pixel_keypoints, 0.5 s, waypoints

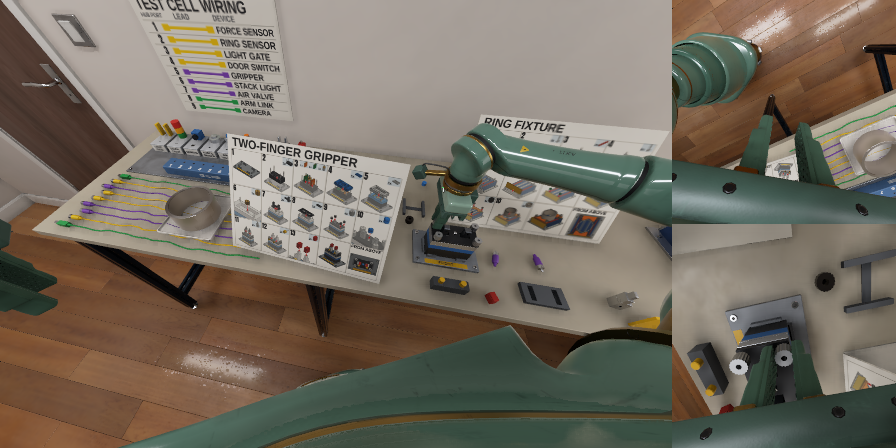R 261 -9 576, 0 60 80, 17 -79 59, 17. L -348 80 261, 0 61 79, -62 -62 48, 25. Base. Camera 552, 0 -61 -80

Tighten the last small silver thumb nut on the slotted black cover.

R620442501599498510600489492 L092512500
